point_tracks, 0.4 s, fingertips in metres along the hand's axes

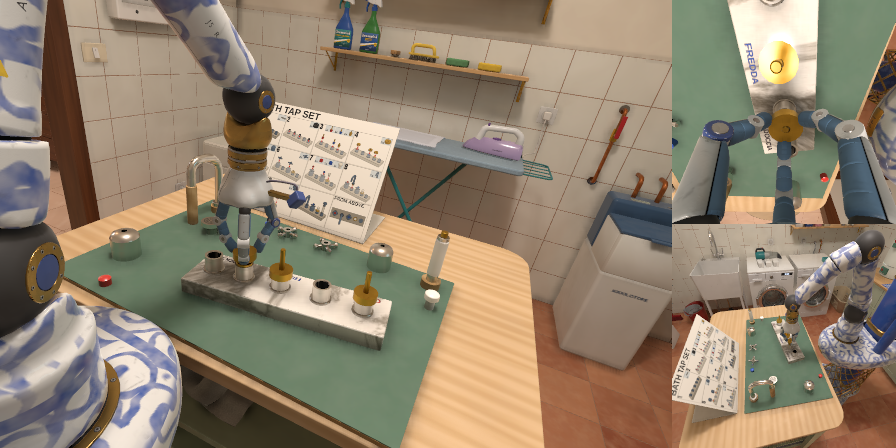R -157 42 644, -13 89 43, -77 18 -61, 34, tips 0 -24 147, 23 13 146, -20 12 146. Base. Camera 440, 13 -89 -44
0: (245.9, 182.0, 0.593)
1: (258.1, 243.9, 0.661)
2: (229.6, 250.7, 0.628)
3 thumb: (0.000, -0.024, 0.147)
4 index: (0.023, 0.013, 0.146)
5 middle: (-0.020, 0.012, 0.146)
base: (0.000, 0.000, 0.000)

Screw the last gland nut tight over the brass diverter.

0: (245.2, 190.5, 0.598)
1: (253.6, 251.8, 0.662)
2: (233.2, 257.0, 0.638)
3 thumb: (0.000, -0.014, 0.143)
4 index: (0.010, 0.006, 0.141)
5 middle: (-0.006, 0.004, 0.140)
